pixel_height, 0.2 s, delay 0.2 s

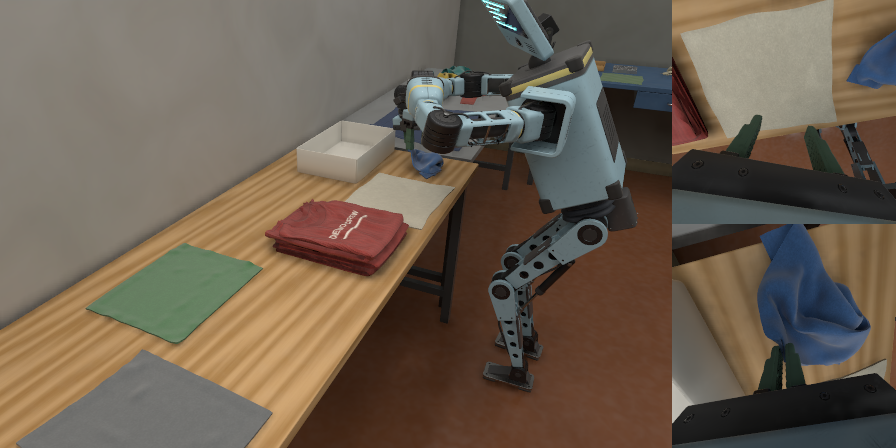R 298 733 2020, 13 99 -7, 87 -15 -48, 6. L 275 611 1711, -1 100 0, 78 0 63, 60. Base. Camera 813, 0 47 88, 100 0 0

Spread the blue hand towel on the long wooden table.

R410139102502505504499 B500500500
